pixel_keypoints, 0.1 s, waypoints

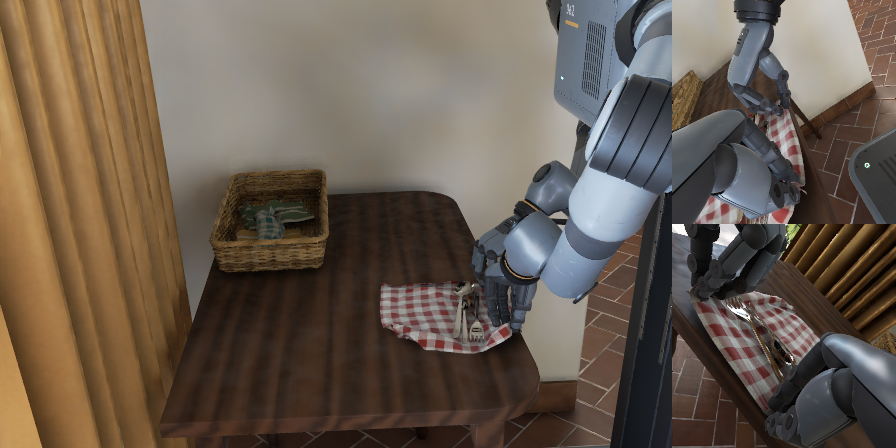R 301 119 1278, -6 93 37, -94 7 -33, 3, tips 17 31 124, 24 49 125, 6 51 125, -13 50 121. L 296 158 1131, 5 91 41, 12 40 -91, 0, tips 16 -37 124, 24 -50 125, 6 -48 125, -13 -48 121. Base. Camera 648, -4 -92 -40

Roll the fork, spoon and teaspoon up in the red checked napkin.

R667505500662592499653594501t503529489i499486493m500493496r500498500 L679543501677644499672633503t504470487i499517493m500509495r500500500 B500500500
